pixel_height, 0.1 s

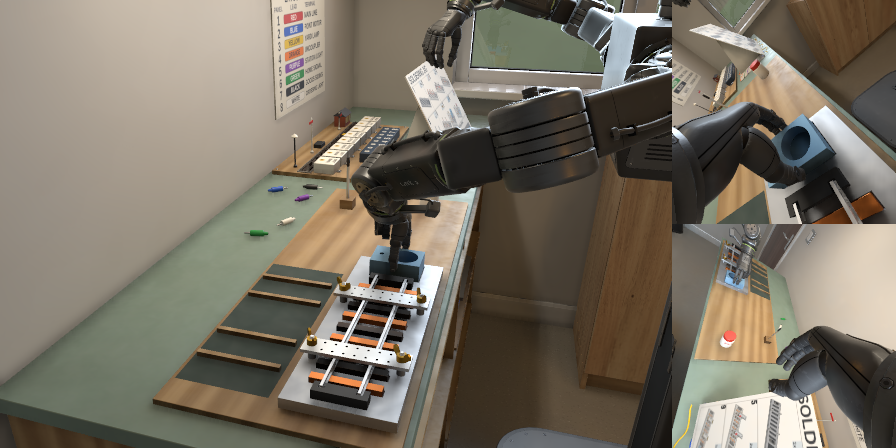R 254 210 1394, 0 100 0, -79 0 -62, 21, tips 12 22 104, 18 56 105, 3 56 105, -11 57 102, -23 58 91. L 107 458 895, 0 100 0, -28 0 -96, 53, tips 12 -6 105, 20 -72 106, 5 -72 106, -8 -36 47, -18 -35 43. Base. Camera 514, 0 41 91, 100 0 0

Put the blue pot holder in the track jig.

R444062304500500500501t500499500i500499500m500500500r500500500l500500500 L397256054499499499485t501484499i499507500m500508499r500500500l500500500 B500500500
